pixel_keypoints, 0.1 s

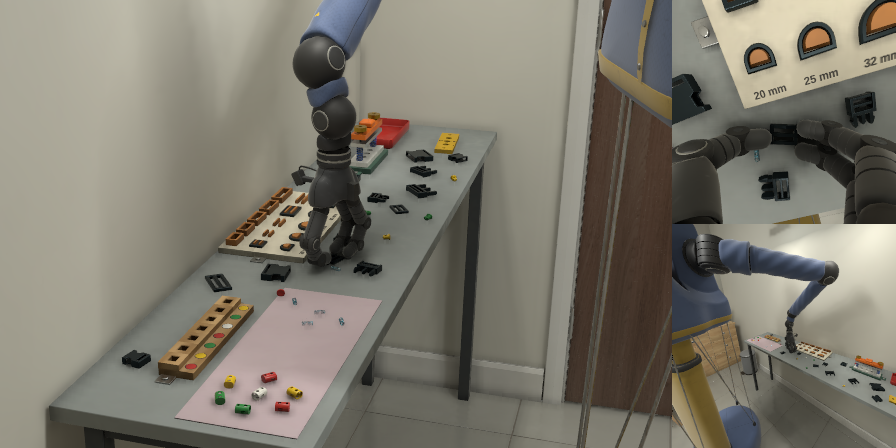R -4 62 1891, 0 93 36, 59 -29 75, 27, tips 0 -26 158, 15 24 160, -15 24 160. Base. Camera 722, 1 -94 -35

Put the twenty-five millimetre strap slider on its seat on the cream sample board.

R497456500492553503502545497t500502499i500498500m500498500 B500500500
